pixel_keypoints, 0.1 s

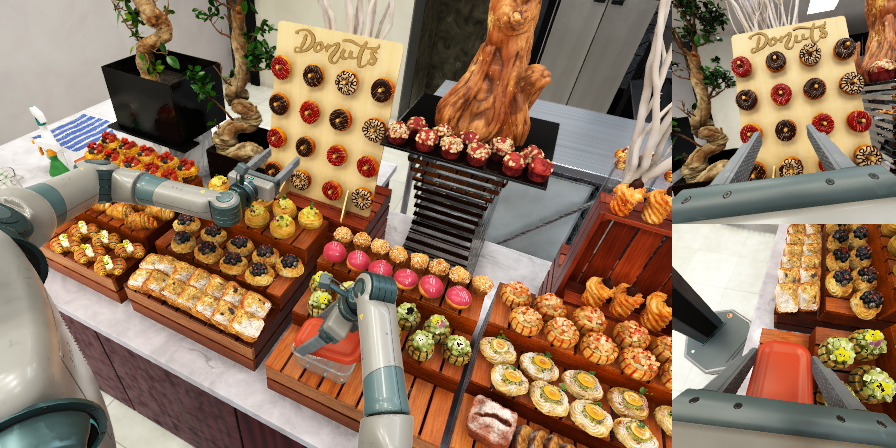R -54 261 1027, -51 50 70, 43 -56 71, 97. L -154 -188 1221, 44 -59 68, 90 31 -31, 82. Camera 1079, 5 -77 -64

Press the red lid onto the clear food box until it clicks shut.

R491634515457684519478636509 L422432500461407500430393500
